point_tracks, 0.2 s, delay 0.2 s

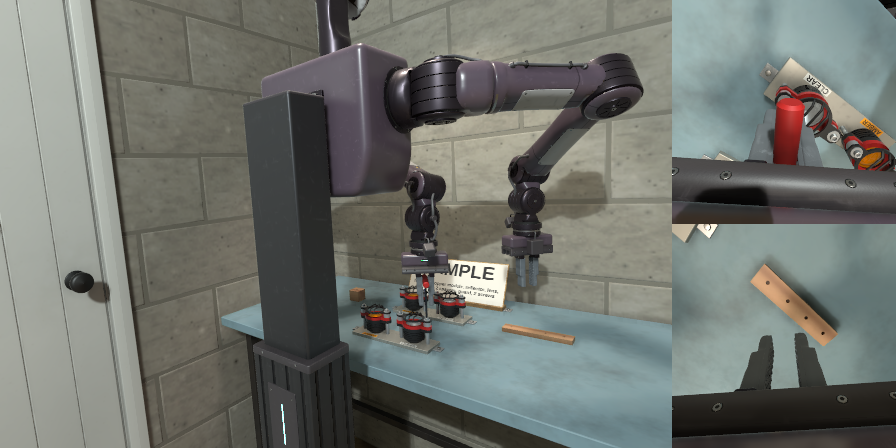R 491 147 994, 7 99 11, 99 -8 10, 20. L 226 191 972, 7 99 11, -98 5 17, 13. Base. Camera 439, -7 -99 -11
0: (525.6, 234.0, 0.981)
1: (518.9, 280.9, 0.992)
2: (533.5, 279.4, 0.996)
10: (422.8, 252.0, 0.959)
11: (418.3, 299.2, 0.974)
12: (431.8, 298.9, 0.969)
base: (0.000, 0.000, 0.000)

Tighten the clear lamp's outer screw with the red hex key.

0: (525.7, 234.1, 0.981)
1: (519.0, 281.0, 0.992)
2: (533.7, 279.5, 0.996)
10: (424.1, 252.4, 0.957)
11: (423.0, 298.6, 0.978)
12: (429.3, 300.2, 0.962)
